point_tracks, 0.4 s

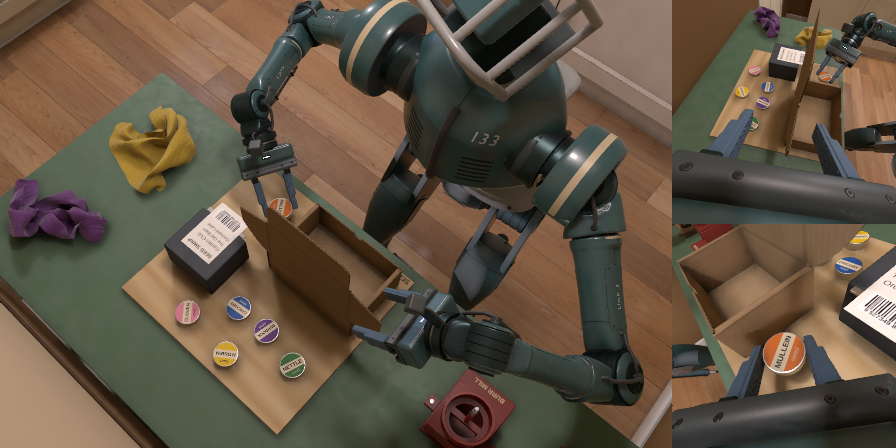R -113 -34 1394, 27 94 19, -94 30 -16, 47. L 64 140 1072, -67 -13 73, 61 -66 45, 72. Base. Camera 1290, 2 -46 -89
0: (262.1, 149.1, 1.370)
1: (294.9, 201.3, 1.399)
2: (263.2, 211.1, 1.388)
10: (436.0, 331.0, 0.985)
11: (392.6, 291.7, 1.092)
12: (358.5, 334.0, 1.051)
base: (0.000, 0.000, 0.000)

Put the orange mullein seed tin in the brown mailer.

0: (262.9, 149.2, 1.299)
1: (304.7, 197.9, 1.333)
2: (275.5, 213.2, 1.317)
10: (369.1, 332.3, 0.957)
11: (345.1, 281.3, 1.065)
12: (297.9, 315.0, 1.032)
